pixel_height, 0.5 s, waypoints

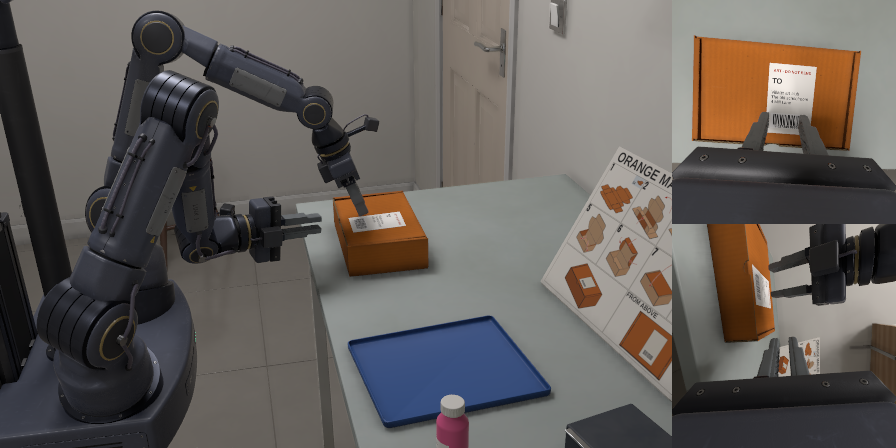R -77 612 1344, 92 10 39, 10 -99 2, 12. L 12 630 1467, 34 94 4, 11 0 -99, 39. Base. Camera 733, -2 42 91, 100 6 0

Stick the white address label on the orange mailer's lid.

R313223121500500500500 L345165167500500500500 B500500500
